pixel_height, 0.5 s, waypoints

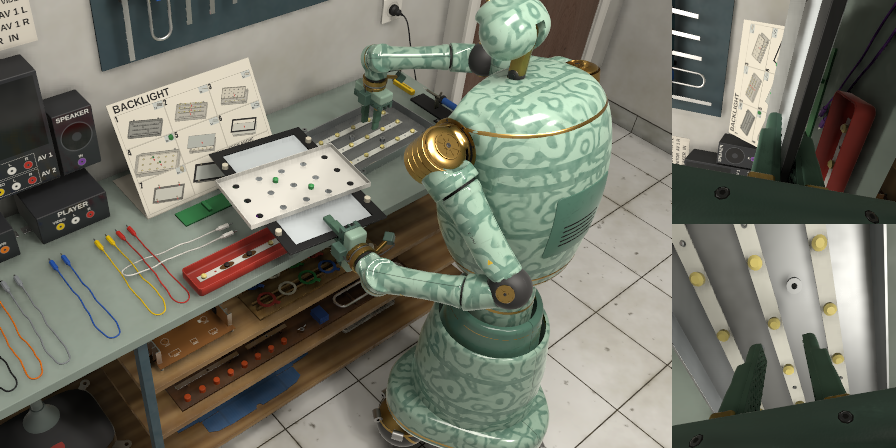R 174 1237 1816, -1 100 1, 65 1 -76, 34. L 56 1204 1335, -55 -1 83, -1 100 0, 7. Base. Camera 1314, 4 67 74, 100 -6 0

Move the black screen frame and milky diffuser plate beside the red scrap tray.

R381111181499535499486 L368198113503548502493 B500500500
